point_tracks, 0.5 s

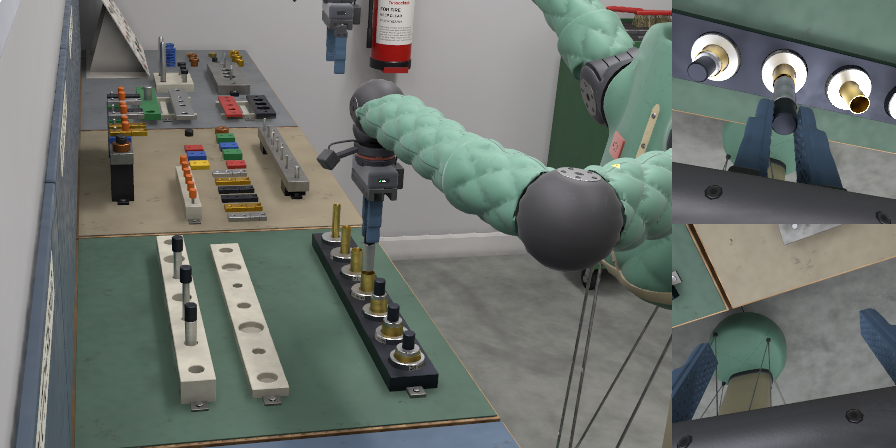R -2 -330 2055, -4 93 36, -14 -36 92, 110. L 57 13 1649, -4 93 36, -22 -36 91, 17. Base. Camera 737, 5 -93 -36
0: (336.8, 0.4, 2.012)
1: (338.7, 67.2, 1.996)
2: (329.9, 53.6, 2.115)
10: (374.0, 160.6, 1.606)
11: (366.9, 226.9, 1.665)
12: (372.7, 235.3, 1.632)
base: (0.000, 0.000, 0.000)

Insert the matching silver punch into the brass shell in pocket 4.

0: (336.9, 0.4, 2.012)
1: (338.8, 67.3, 1.996)
2: (330.0, 53.5, 2.115)
10: (374.3, 172.2, 1.612)
11: (367.8, 238.7, 1.669)
12: (372.4, 245.5, 1.642)
